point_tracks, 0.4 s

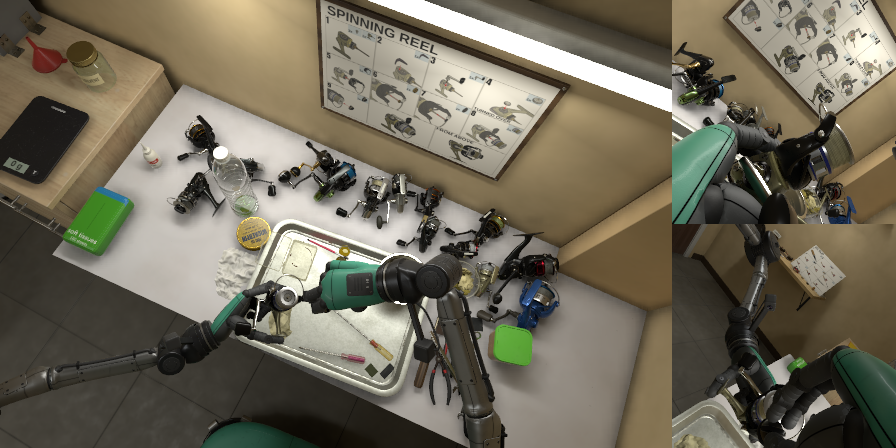R -14 138 751, -31 31 90, -95 -8 -30, 8, tips 15 36 123, 23 57 124, 6 60 125, -10 43 56, -22 41 51. L -106 180 854, 99 16 -1, -16 92 -35, 75, tips 15 -1 125, 23 -94 125, 6 -88 125, -10 -43 55, -22 -42 51. Base. Camera 1039, 0 -36 -93
0: (350.8, 291.6, 0.644)
1: (334.3, 303.3, 0.756)
2: (318.9, 303.0, 0.747)
3: (0.015, 0.036, 0.123)
4: (0.023, 0.057, 0.124)
5: (0.006, 0.060, 0.125)
6: (-0.010, 0.043, 0.056)
7: (-0.022, 0.041, 0.051)
10: (220.8, 304.6, 0.855)
11: (276.2, 339.2, 0.837)
12: (285.8, 291.0, 0.871)
13: (0.015, -0.001, 0.125)
14: (0.023, -0.094, 0.125)
15: (0.006, -0.088, 0.125)
16: (-0.010, -0.043, 0.055)
17: (-0.022, -0.042, 0.051)
base: (0.000, 0.000, 0.000)

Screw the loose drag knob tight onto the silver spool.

0: (343.6, 293.7, 0.661)
1: (326.4, 304.8, 0.772)
2: (315.5, 304.6, 0.765)
3: (0.016, 0.043, 0.121)
4: (0.023, 0.055, 0.124)
5: (0.006, 0.056, 0.123)
6: (-0.011, 0.043, 0.056)
7: (-0.021, 0.041, 0.051)
10: (245.6, 314.6, 0.852)
11: (302.5, 345.3, 0.838)
12: (309.6, 304.2, 0.866)
13: (0.018, -0.039, 0.121)
14: (0.021, -0.066, 0.124)
15: (0.005, -0.079, 0.125)
16: (-0.010, -0.043, 0.056)
17: (-0.021, -0.042, 0.051)
